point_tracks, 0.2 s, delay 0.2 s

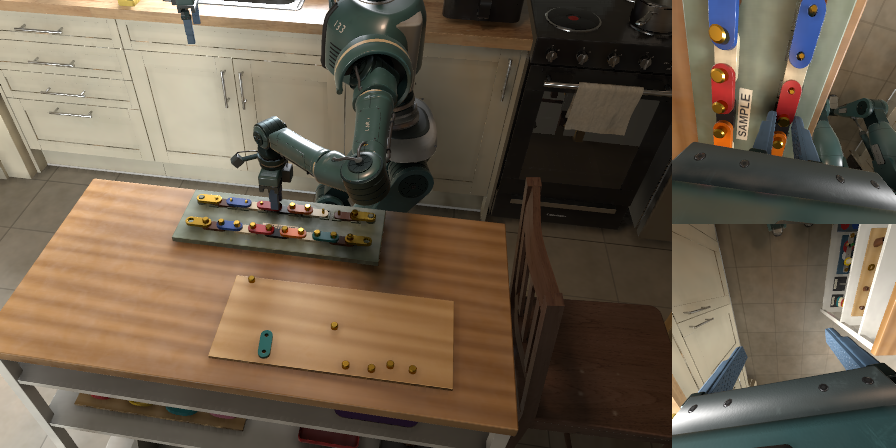R -406 -556 1658, 0 71 71, 5 70 -71, 110. L -150 -59 1465, 0 71 70, 16 -69 70, 23. Base. Camera 1043, 0 -71 -71
0: (185.2, -13.6, 1.573)
1: (195.7, 17.9, 1.704)
2: (189.9, 39.2, 1.612)
10: (271.9, 162.3, 1.381)
11: (277.4, 194.1, 1.480)
12: (273.4, 205.4, 1.450)
base: (0.000, 0.000, 0.000)

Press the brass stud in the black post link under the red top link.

10: (271.3, 158.3, 1.372)
11: (275.9, 193.5, 1.463)
12: (274.0, 198.7, 1.449)
